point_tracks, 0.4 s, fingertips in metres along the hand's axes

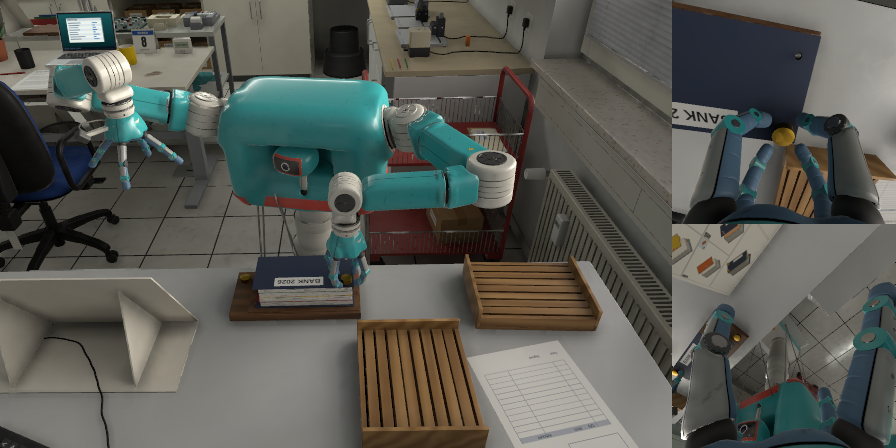R -438 -125 1104, 4 81 58, 0 -58 81, 126, tips 0 -72 124, 96 0 109, 0 72 124, -96 0 109. L 24 116 1116, 3 82 57, 58 -47 66, 40, tips 0 27 124, 27 0 123, 0 -27 123, -27 0 123. Base. Camera 1583, -2 -82 -57
0: (120.3, 115.1, 1.034)
1: (124.9, 183.4, 1.045)
2: (146.5, 150.9, 1.163)
3 thumb: (0.000, -0.072, 0.124)
4 index: (0.096, 0.000, 0.109)
5 middle: (0.000, 0.072, 0.124)
6 ring: (-0.096, 0.000, 0.109)
10: (345.0, 231.2, 1.048)
11: (353.4, 267.8, 1.136)
12: (337.9, 282.6, 1.096)
13 thumb: (0.000, 0.027, 0.124)
14 index: (0.027, 0.000, 0.123)
15 middle: (0.000, -0.027, 0.123)
16 ring: (-0.027, 0.000, 0.123)
base: (0.000, 0.000, 0.000)

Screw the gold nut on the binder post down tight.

0: (120.3, 115.2, 1.034)
1: (124.8, 183.5, 1.044)
2: (146.4, 151.0, 1.163)
4 index: (0.096, 0.000, 0.108)
6 ring: (-0.095, 0.000, 0.109)
10: (345.2, 231.6, 1.048)
11: (347.3, 267.1, 1.139)
12: (344.2, 284.0, 1.093)
13 thumb: (0.000, 0.026, 0.124)
14 index: (0.026, 0.000, 0.123)
15 middle: (0.000, -0.025, 0.123)
16 ring: (-0.026, 0.000, 0.123)
